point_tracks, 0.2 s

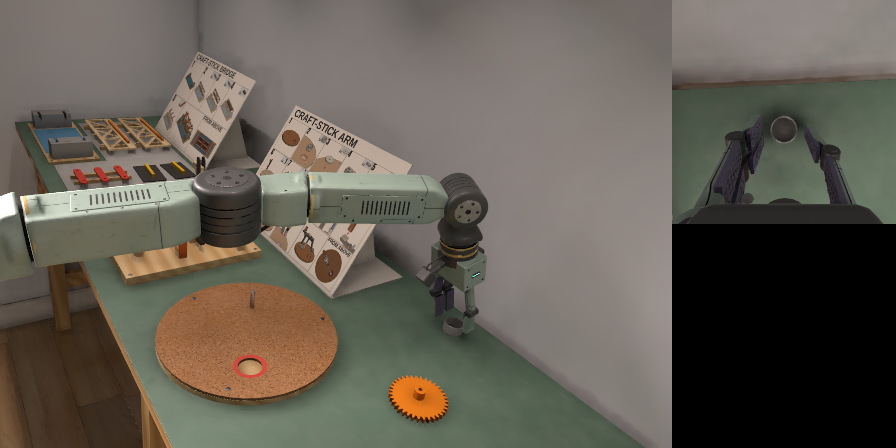R 220 166 962, 9 83 55, 53 43 -73, 53. Base. Camera 560, 13 -89 -44
0: (457.0, 261.7, 0.895)
1: (441.0, 302.1, 0.988)
2: (468.6, 324.2, 0.935)
base: (0.000, 0.000, 0.000)

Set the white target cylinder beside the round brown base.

0: (456.7, 266.6, 0.899)
1: (440.9, 306.3, 0.992)
2: (468.3, 328.5, 0.939)
